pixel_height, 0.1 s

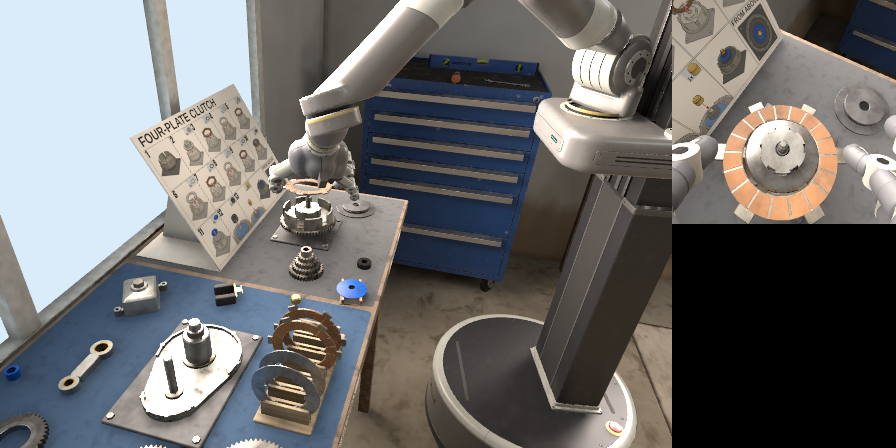R -40 438 912, -14 77 62, 98 1 21, 110, tips 0 -70 176, 30 95 176, 0 63 178, -30 95 176. Camera 570, 2 51 86, 100 -4 0

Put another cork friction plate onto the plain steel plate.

R309189112513497500485t500508500i500500500m500489500r500500500
